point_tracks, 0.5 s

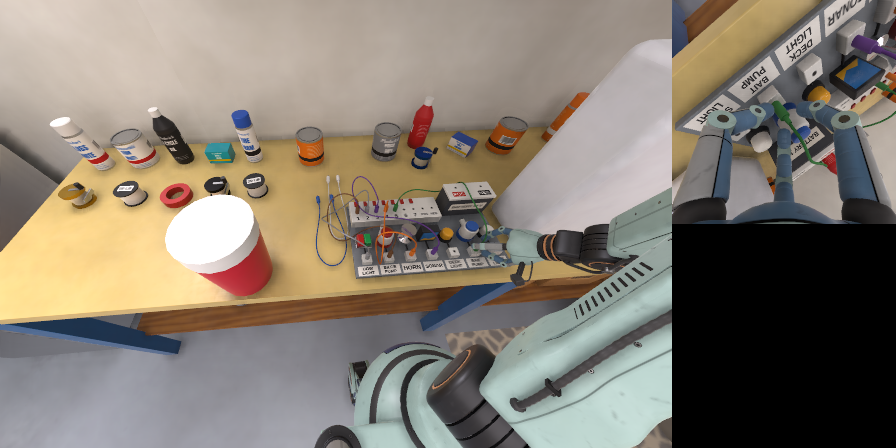R 430 65 654, -33 8 94, -46 -88 -9, 32, tips 0 -22 147, 21 13 147, -22 13 147. Base. Head -5 55. Camera 639, 0 -57 -82
0: (529.4, 246.1, 0.541)
1: (486.0, 253.1, 0.656)
2: (478.8, 237.6, 0.652)
3: (0.000, -0.022, 0.147)
4: (0.021, 0.013, 0.147)
5: (-0.022, 0.013, 0.147)
base: (0.000, 0.000, 0.000)
head: (-0.086, 0.958)

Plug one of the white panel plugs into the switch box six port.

0: (555.7, 239.9, 0.484)
1: (503.5, 247.7, 0.600)
2: (495.4, 232.6, 0.594)
4: (0.020, 0.011, 0.147)
5: (-0.019, 0.011, 0.146)
